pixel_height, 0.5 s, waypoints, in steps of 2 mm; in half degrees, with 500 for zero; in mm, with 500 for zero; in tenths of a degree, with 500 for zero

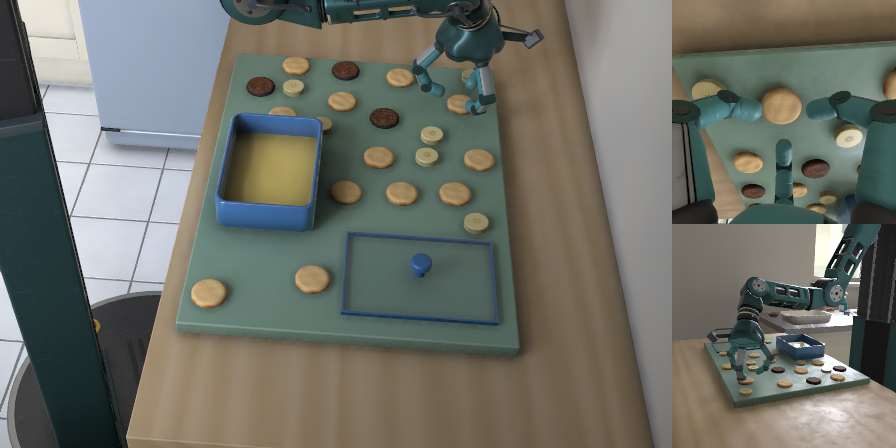R 226 886 1136, 0 100 0, -60 -1 -80, 47, tips 0 -32 137, 28 16 136, -27 16 137. Base. Camera 1829, 3 72 70, 100 -4 0

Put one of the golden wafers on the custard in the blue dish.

R457102467500505500500t500500500i500500500m500500500 B500500500
